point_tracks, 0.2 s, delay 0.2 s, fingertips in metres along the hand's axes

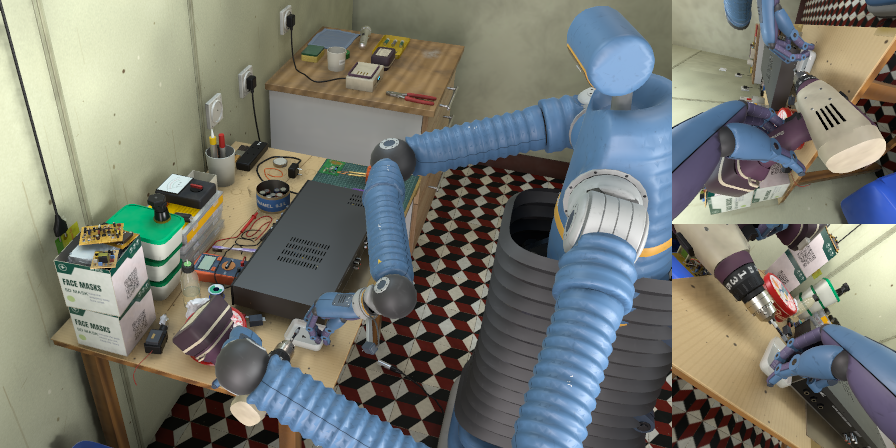R -26 248 1448, -21 65 73, -91 -41 10, 1, tips 15 34 144, 23 49 142, 6 49 143, -9 36 57. L -210 282 1267, -50 53 69, -30 64 -71, 36, tips 11 -16 146, 23 -71 142, 6 -63 142, -9 -69 137. Camera 1071, 3 -81 -59
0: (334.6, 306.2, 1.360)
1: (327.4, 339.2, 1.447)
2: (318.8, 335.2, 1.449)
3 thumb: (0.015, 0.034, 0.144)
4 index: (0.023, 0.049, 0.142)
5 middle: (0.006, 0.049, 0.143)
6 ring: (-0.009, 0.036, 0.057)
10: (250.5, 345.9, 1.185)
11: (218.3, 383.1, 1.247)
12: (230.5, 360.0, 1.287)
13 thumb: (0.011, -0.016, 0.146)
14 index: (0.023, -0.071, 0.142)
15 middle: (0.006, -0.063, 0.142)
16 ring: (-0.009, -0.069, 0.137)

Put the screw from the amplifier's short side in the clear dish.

0: (334.4, 298.1, 1.343)
1: (327.0, 332.0, 1.429)
2: (318.5, 328.0, 1.431)
3 thumb: (0.014, 0.042, 0.143)
4 index: (0.023, 0.045, 0.141)
5 middle: (0.006, 0.045, 0.140)
10: (240.0, 350.9, 1.138)
11: (209.9, 386.0, 1.207)
12: (219.5, 368.0, 1.236)
13 thumb: (0.012, -0.045, 0.144)
14 index: (0.021, -0.052, 0.136)
15 middle: (0.006, -0.053, 0.137)
16 ring: (-0.010, -0.061, 0.135)
